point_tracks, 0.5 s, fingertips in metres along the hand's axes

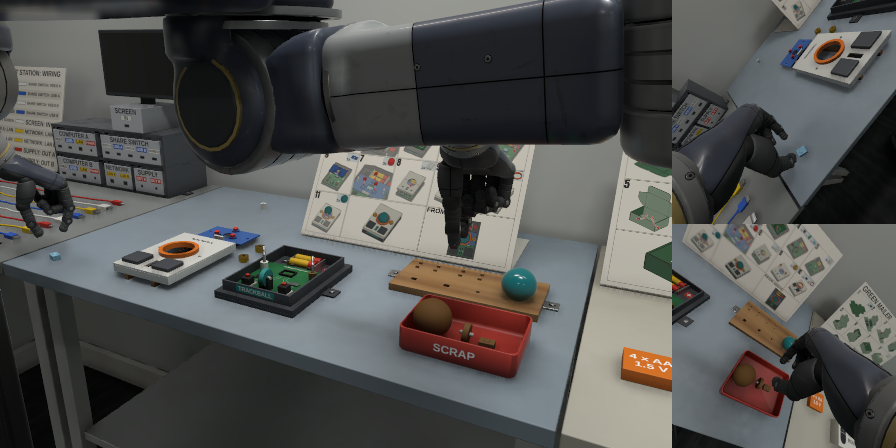R 154 10 683, 0 95 32, 48 -28 83, 13, tips 15 27 124, 15 67 126, 6 44 74, -10 40 66, -21 39 60. L -514 6 987, 0 95 32, -76 21 -61, 14, tips 15 -27 124, 15 -67 125, 6 -43 75, -10 -40 66, -21 -39 60. Base. Camera 382, 0 -95 -32
0: (465.5, 135.0, 0.645)
1: (454.3, 235.1, 0.669)
2: (461.9, 227.5, 0.696)
3 thumb: (0.015, 0.027, 0.124)
4 index: (0.015, 0.067, 0.126)
5 middle: (0.006, 0.044, 0.074)
6 ring: (-0.010, 0.040, 0.066)
7 little: (-0.021, 0.039, 0.060)
10: (38.1, 160.8, 0.948)
11: (39.5, 228.3, 0.976)
12: (59.7, 224.3, 0.997)
13 thumb: (0.015, -0.027, 0.124)
14 index: (0.015, -0.067, 0.125)
15 middle: (0.006, -0.043, 0.075)
16 ring: (-0.010, -0.040, 0.066)
17 little: (-0.021, -0.039, 0.060)
base: (0.000, 0.000, 0.000)

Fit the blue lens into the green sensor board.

0: (462.9, 136.4, 0.646)
1: (451.7, 236.2, 0.671)
2: (459.3, 228.6, 0.698)
3 thumb: (0.015, 0.028, 0.124)
4 index: (0.015, 0.066, 0.126)
5 middle: (0.006, 0.043, 0.074)
7 little: (-0.021, 0.039, 0.059)
10: (38.3, 163.5, 0.950)
11: (39.6, 230.9, 0.978)
12: (59.8, 226.9, 0.999)
16 ring: (-0.011, -0.040, 0.066)
